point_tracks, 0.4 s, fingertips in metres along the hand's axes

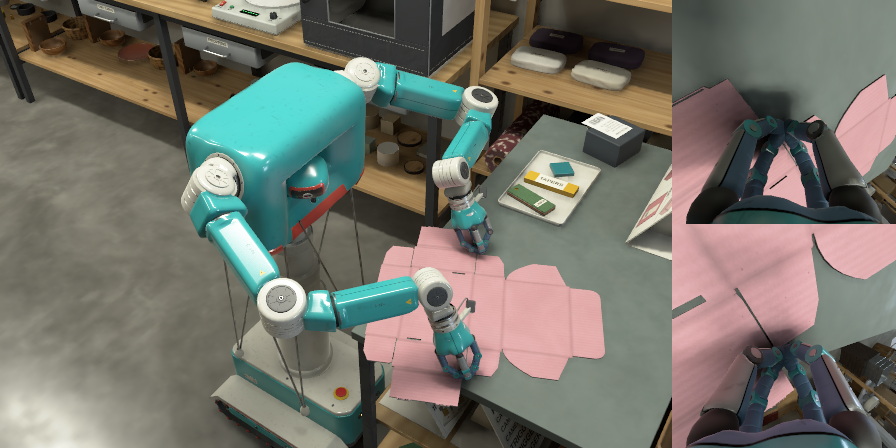R 268 306 1463, 39 84 38, 8 38 -92, 0, tips 0 -4 121, 6 0 121, 0 4 122, -6 0 121. L 353 58 1747, 40 83 38, 91 -40 -8, 0, tips 0 7 123, 7 0 122, 0 -7 122, -8 0 123. Base. Camera 1206, -6 -76 -65
0: (446.4, 326.0, 1.418)
1: (464.4, 369.3, 1.473)
2: (466.8, 374.9, 1.454)
3 thumb: (0.000, -0.004, 0.121)
4 index: (0.006, 0.000, 0.121)
5 middle: (0.000, 0.004, 0.122)
6 ring: (-0.006, 0.000, 0.121)
10: (463.1, 205.5, 1.701)
11: (483.0, 245.2, 1.746)
12: (475.3, 248.5, 1.748)
13 thumb: (0.000, 0.007, 0.123)
14 index: (0.007, 0.000, 0.122)
15 middle: (0.000, -0.007, 0.122)
16 ring: (-0.008, 0.000, 0.123)
base: (0.000, 0.000, 0.000)

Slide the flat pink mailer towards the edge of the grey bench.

0: (418.9, 314.4, 1.449)
1: (437.0, 357.1, 1.504)
2: (439.1, 362.5, 1.486)
3 thumb: (0.000, 0.024, 0.094)
4 index: (-0.032, 0.000, 0.079)
5 middle: (0.000, -0.035, 0.076)
6 ring: (0.032, 0.000, 0.079)
10: (465.3, 201.3, 1.716)
11: (484.8, 240.7, 1.762)
12: (477.3, 243.9, 1.764)
13 thumb: (0.000, 0.003, 0.122)
14 index: (0.005, 0.000, 0.121)
15 middle: (0.000, -0.003, 0.121)
16 ring: (-0.003, 0.000, 0.120)
